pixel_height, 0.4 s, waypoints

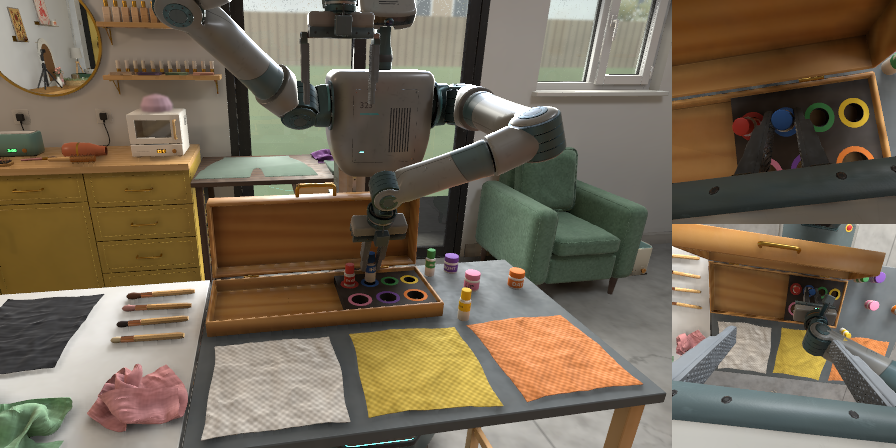R 8 89 984, 0 100 0, 99 0 15, 128. L 96 517 1055, -7 91 42, 99 0 17, 26. Base. Camera 600, 0 36 93, 100 -1 0

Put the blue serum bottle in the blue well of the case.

R339097511500500500500 L369268071500500500492 B500500500
